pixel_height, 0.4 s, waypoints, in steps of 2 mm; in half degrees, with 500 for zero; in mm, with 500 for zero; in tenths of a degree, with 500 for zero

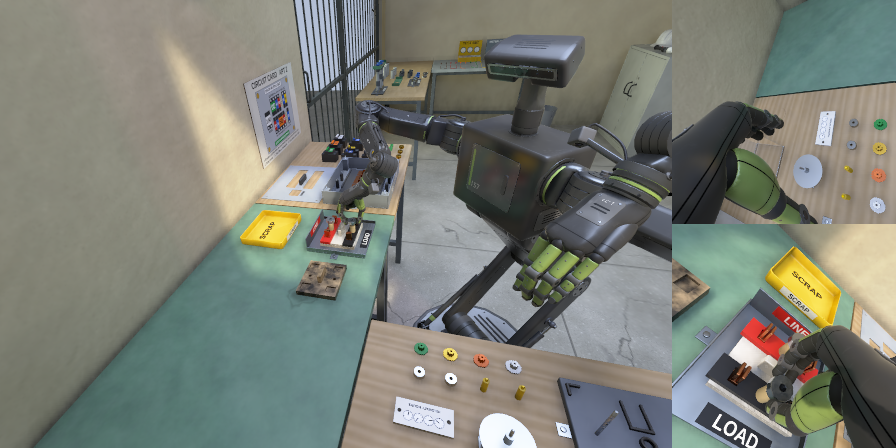R 3 609 873, 0 100 -1, -98 1 21, 22, tips 15 28 124, 23 66 125, 6 66 125, -10 43 55, -22 42 51. L 298 365 346, 0 100 0, 93 0 36, 96, tips 15 12 123, 21 -106 124, 4 -106 125, -13 -107 122, -28 -104 102. Base. Camera 1537, -5 58 81, 100 8 0

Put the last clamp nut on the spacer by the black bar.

R351220463501597498485t502512497i499492498m500492497r501499500l500500500 L552273586 B501500500
